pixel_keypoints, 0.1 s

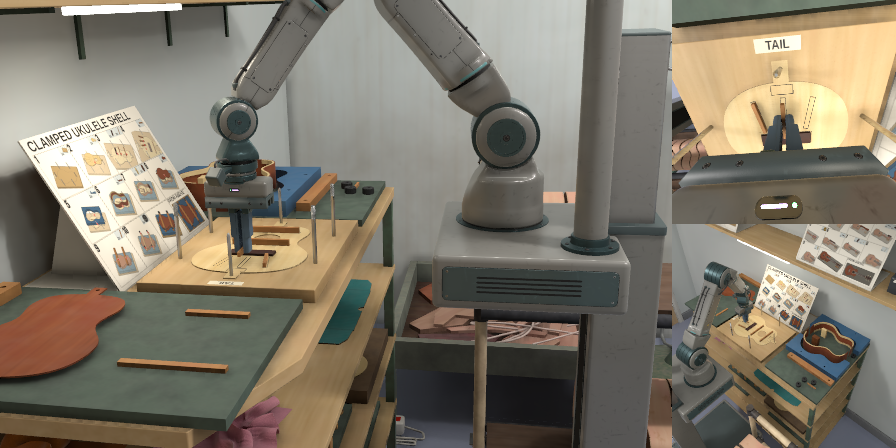R -164 36 1337, 4 96 28, -98 -2 20, 5. Base. Camera 1346, -4 -96 -28

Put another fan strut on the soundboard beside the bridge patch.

R402436501413534502403534501 B500500500
